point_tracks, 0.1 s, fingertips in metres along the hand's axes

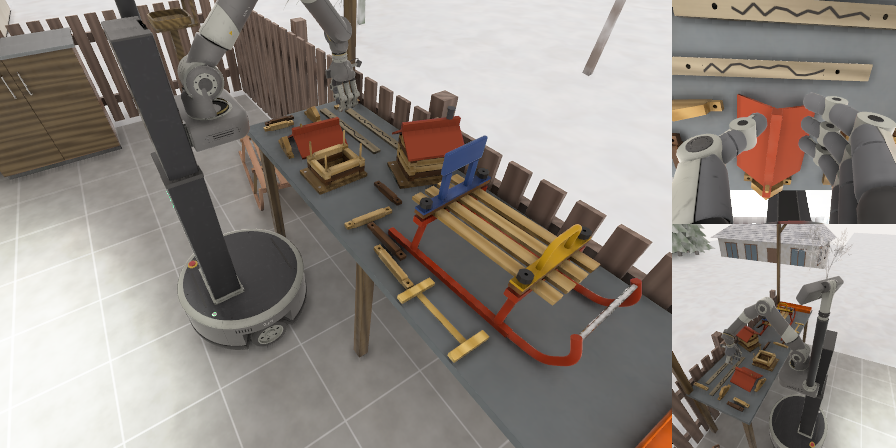R 28 -518 1542, 7 71 70, 51 57 -64, 41, tips 0 -33 176, 30 31 178, 0 31 178, -30 31 178. Base. Camera 867, -2 -72 -69
0: (339.7, 72.9, 1.458)
1: (337.8, 98.7, 1.561)
2: (345.3, 103.8, 1.522)
3 thumb: (0.000, -0.033, 0.176)
4 index: (0.030, 0.031, 0.178)
5 middle: (0.000, 0.031, 0.178)
6 ring: (-0.030, 0.031, 0.178)
base: (0.000, 0.000, 0.000)

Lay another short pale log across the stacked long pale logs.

0: (339.9, 70.4, 1.501)
1: (338.4, 95.3, 1.605)
2: (345.7, 100.4, 1.567)
5 middle: (0.000, 0.032, 0.178)
6 ring: (-0.030, 0.032, 0.178)
